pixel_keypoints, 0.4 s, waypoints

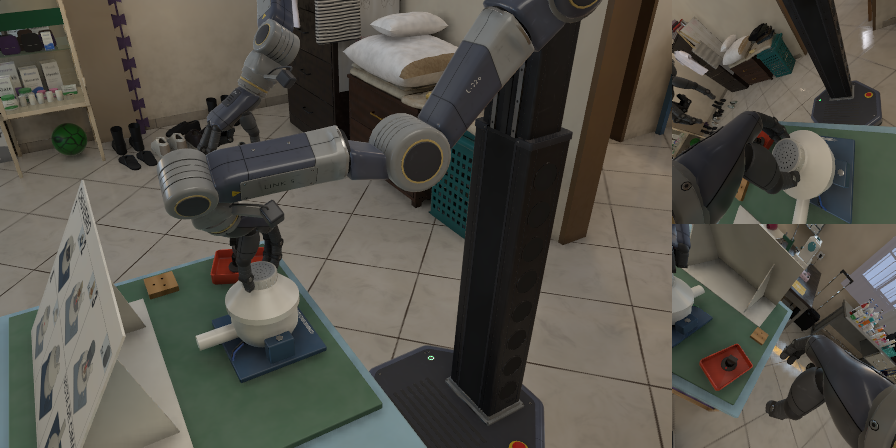R -199 -126 1092, 3 86 51, -88 26 -40, 68, tips 15 5 124, 24 88 126, 7 88 126, -10 40 66, -22 39 59. L -120 75 877, 3 86 52, -38 49 -78, 48, tips 15 -14 124, 24 -76 125, 7 -77 125, -10 -43 56, -22 -41 51. Base. Camera 666, -3 -86 -52

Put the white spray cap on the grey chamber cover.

R391316500421397501375412499t500501500i500499500m500500500r500501499l500500500 L416472500415587501432553499t500501500i500499500m500499500r500501500l500500500 B500500500
